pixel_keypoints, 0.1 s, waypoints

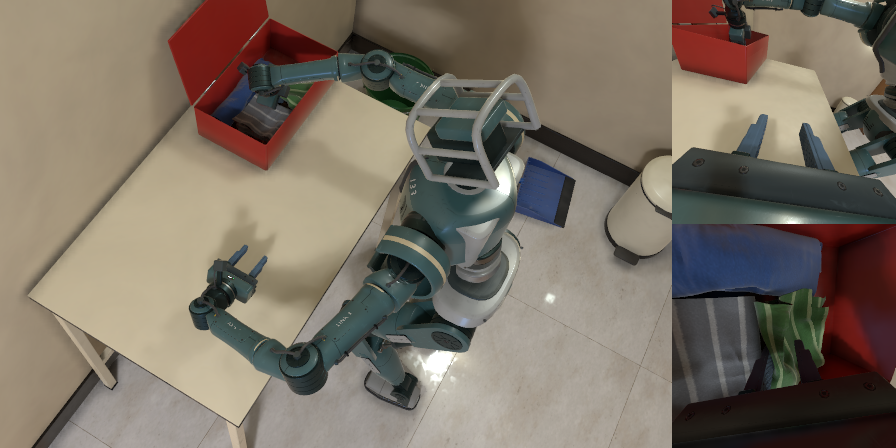R -154 -370 2116, 19 1 98, 33 -94 -6, 29. L -201 78 1821, 45 -59 67, 87 47 -17, 45. Base. Camera 1758, 7 -47 -88

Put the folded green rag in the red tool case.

R431290494440314494447289494 L390593500 B500500500
